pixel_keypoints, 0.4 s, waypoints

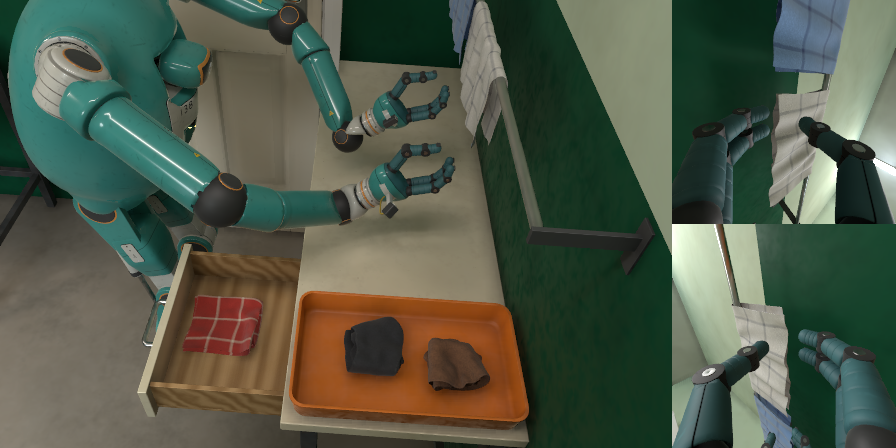R 196 -123 1082, 80 -38 -47, 60 57 56, 32, tips 0 -25 145, 12 24 146, -12 24 146. L 212 -292 1216, 79 -39 -47, -61 -58 -54, 32, tips 0 25 146, 12 -24 146, -12 -24 147. Base. Camera 1760, 4 -69 -72

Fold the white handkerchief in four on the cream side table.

R573426479623373479634397477t500500500i500500500m500500500 L571319484613265484624289482t500499500i500501500m500500500 B500500500
